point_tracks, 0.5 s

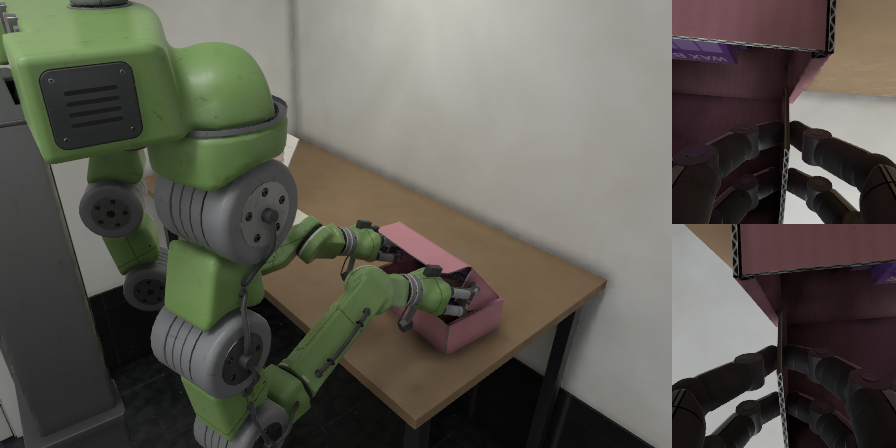R 257 134 1046, 80 9 59, -49 -46 74, 0, tips 18 -7 146, 18 5 146, -18 7 146, -18 -6 146. L 138 46 1204, 76 6 65, -59 -35 72, 0, tips 18 7 147, 18 -6 145, -18 -7 146, -18 6 145. Base. Camera 1541, 0 -87 -49
0: (422.1, 289.9, 0.975)
1: (468.1, 293.5, 1.039)
2: (461.3, 287.9, 1.053)
3: (0.018, -0.007, 0.146)
4: (0.018, 0.005, 0.146)
5: (-0.018, 0.007, 0.146)
6: (-0.018, -0.006, 0.146)
10: (357.1, 241.4, 1.126)
11: (392.6, 241.8, 1.211)
12: (398.6, 245.1, 1.196)
13: (0.018, 0.007, 0.147)
14: (0.018, -0.006, 0.145)
15: (-0.018, -0.007, 0.146)
16: (-0.018, 0.006, 0.145)
base: (0.000, 0.000, 0.000)

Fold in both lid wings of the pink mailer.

0: (422.1, 290.5, 0.977)
1: (467.9, 293.6, 1.041)
2: (461.0, 288.1, 1.055)
3: (0.018, 0.014, 0.133)
4: (0.018, -0.023, 0.128)
5: (-0.018, -0.023, 0.126)
6: (-0.018, 0.022, 0.128)
10: (357.0, 242.5, 1.126)
11: (392.7, 242.5, 1.211)
12: (398.7, 245.9, 1.196)
13: (0.018, -0.006, 0.141)
14: (0.018, 0.012, 0.136)
15: (-0.018, 0.011, 0.137)
16: (-0.018, -0.010, 0.138)
